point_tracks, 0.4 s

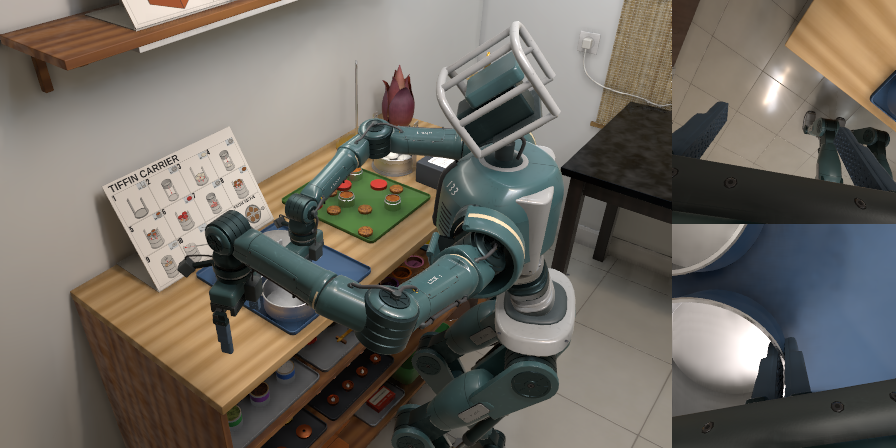R -76 135 1576, 3 82 57, 51 -50 70, 4. L -176 186 1156, 2 82 57, 30 -55 78, 110. Base. Camera 1050, -3 -82 -57
0: (302.3, 238.1, 1.508)
1: (302.5, 279.0, 1.568)
2: (307.7, 273.6, 1.585)
10: (233.3, 273.0, 1.088)
11: (254.6, 300.7, 1.207)
12: (225.0, 347.7, 1.106)
base: (0.000, 0.000, 0.000)

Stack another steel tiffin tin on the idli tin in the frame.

0: (302.2, 236.1, 1.504)
1: (302.8, 276.7, 1.565)
2: (307.1, 272.3, 1.579)
10: (233.3, 272.9, 1.088)
11: (254.6, 300.6, 1.207)
12: (225.0, 347.6, 1.105)
